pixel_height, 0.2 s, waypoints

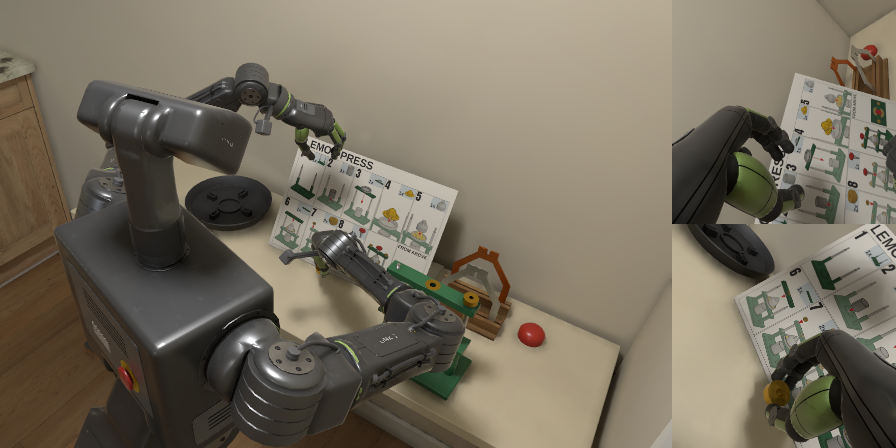R 27 905 985, 4 98 20, -19 -19 96, 21, tips 15 27 124, 24 64 125, 6 63 125, -10 41 56, -22 42 51. L 13 644 1062, 22 95 22, -97 23 -2, 34, tips 14 -22 124, 24 -71 125, 6 -71 125, -10 -40 66, -21 -39 60. Base. Camera 977, 4 62 78, 100 -7 0

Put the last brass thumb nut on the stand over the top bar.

R327258110508486495485t501516496i499493498m499493497r500502499l500500500 L321152334500500500501t500501500i500499500m500500500r500500500l500500500 B500500500
